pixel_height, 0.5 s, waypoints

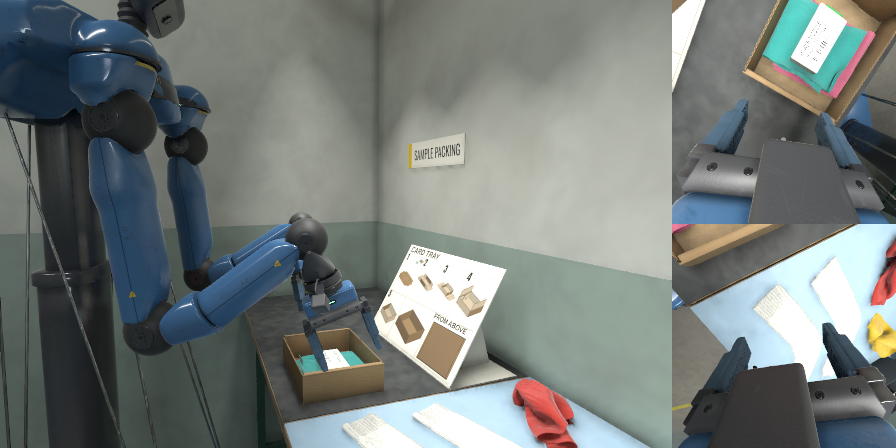R 24 305 712, 34 94 4, 93 -34 11, 94. L -53 325 1080, 21 94 -28, -80 0 -61, 88. Base. Camera 462, 0 10 100, 100 1 0

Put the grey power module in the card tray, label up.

R349351156500500500500 L309287152493467492503 B500500500
